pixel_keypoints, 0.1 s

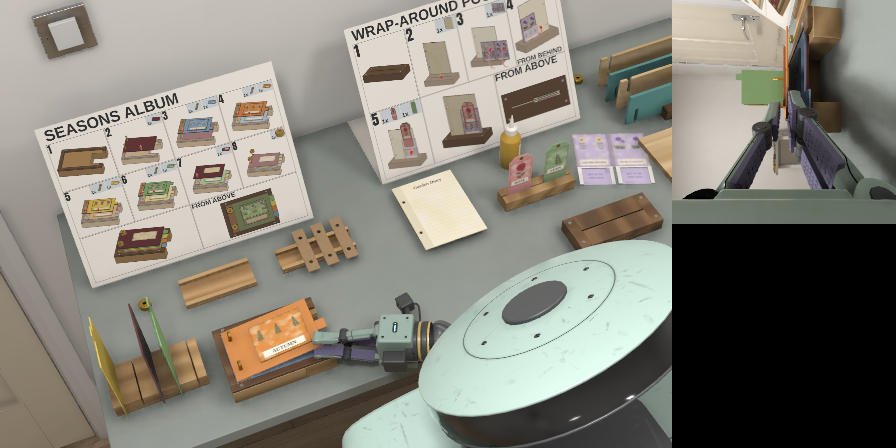R -18 188 1530, -98 3 22, 19 61 77, 8. Base. Camera 1337, -9 -65 -76

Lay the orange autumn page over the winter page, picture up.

R564671500488662498492680502
